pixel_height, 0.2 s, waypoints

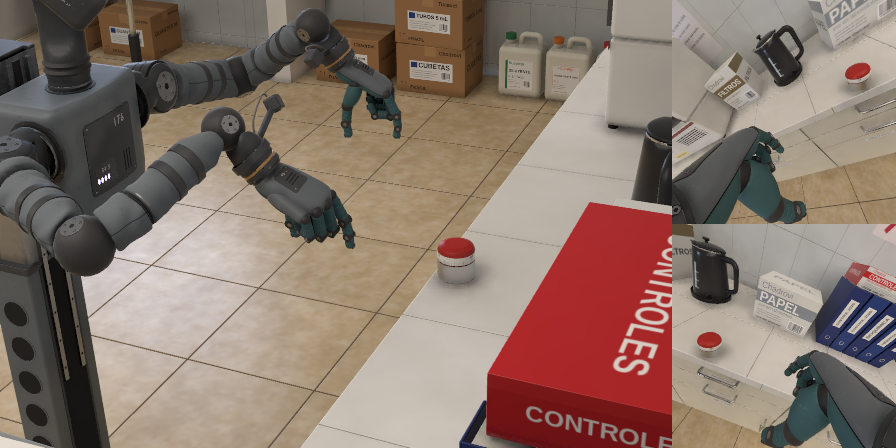R -58 786 1467, 17 96 23, 86 -3 -50, 54, tips 15 0 124, 15 94 125, 6 43 74, -10 40 66, -21 39 60. L 29 807 1902, 0 100 0, -99 0 16, 51, tips 15 -2 124, 15 -91 125, 6 -44 75, -10 -40 66, -22 -39 60. Camera 952, -2 46 89, 100 5 0

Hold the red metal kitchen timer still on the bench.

R342239146513504491501t500500500i500500500m500500501r500500500l500500500 L384151125500491500501t500500500i500500500m500500500r500500500l500500500
